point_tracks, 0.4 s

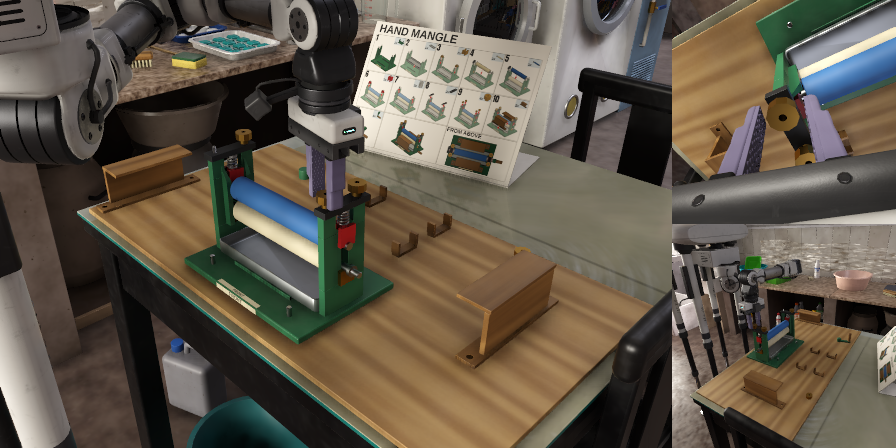R -13 -40 864, 1 87 50, -52 -42 74, 35. Base. Camera 609, 0 -87 -49
0: (323.6, 105.3, 0.804)
1: (335.9, 200.6, 0.843)
2: (314.4, 184.4, 0.884)
base: (0.000, 0.000, 0.000)

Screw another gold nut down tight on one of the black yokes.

0: (324.2, 105.3, 0.804)
1: (346.2, 192.6, 0.862)
2: (304.5, 192.0, 0.864)
